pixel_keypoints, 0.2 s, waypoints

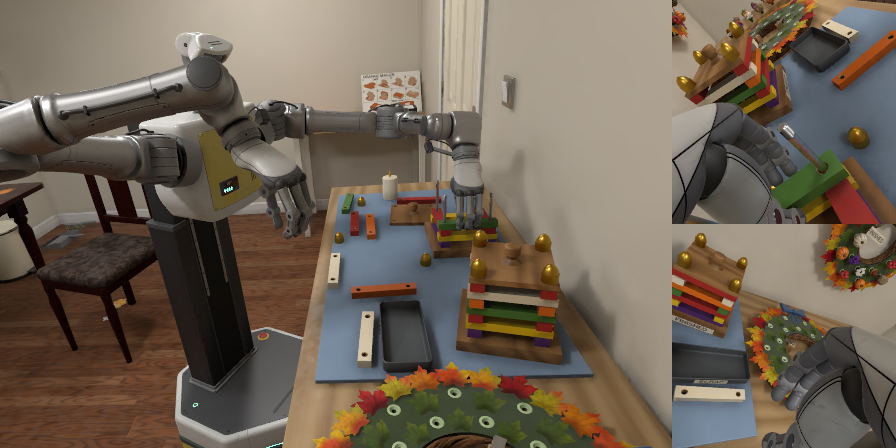R -80 -1 734, 9 91 41, 78 20 -59, 30, tips 15 27 134, 25 73 135, 7 74 135, -11 74 132. L 309 -9 1063, 9 90 42, 8 -42 90, 30, tips 15 -27 134, 25 -74 136, 7 -74 135, -11 -74 131. Base. Camera 558, -8 -91 -42

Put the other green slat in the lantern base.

R442395500443493498462501502t500500500i500499500 L625420497622482500625496494t500501500i500500500m500500500r500500500 B500500500
